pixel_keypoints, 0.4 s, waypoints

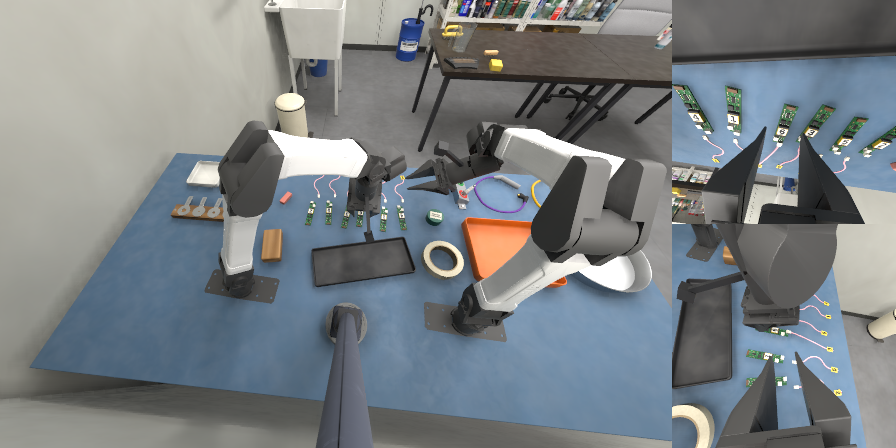R 204 -114 622, -72 22 65, -11 -97 21, 28. L 80 -27 708, 4 22 98, -99 -9 6, 44. Camera 631, 0 -53 -84

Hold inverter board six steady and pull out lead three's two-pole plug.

R620412500574449500571425500 L524477545511493536531497536
